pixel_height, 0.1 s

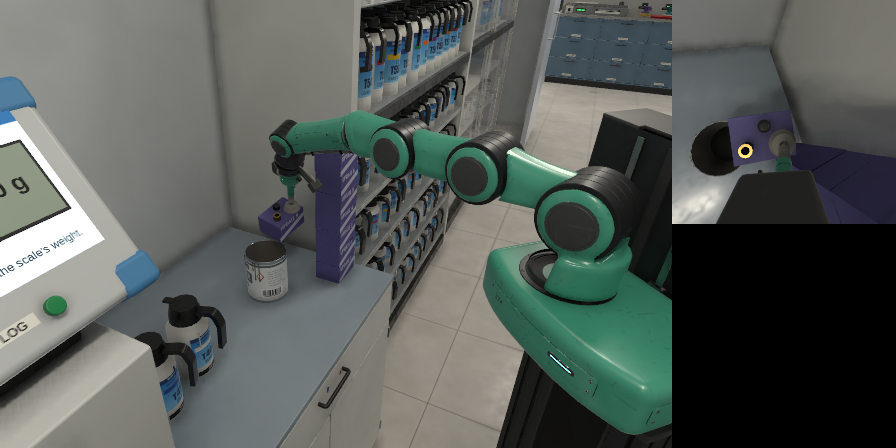R -112 599 1144, -4 88 48, 64 -35 69, 0. Camera 816, 1 49 87, 100 -1 0

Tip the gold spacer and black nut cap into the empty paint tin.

R289204220508500497500
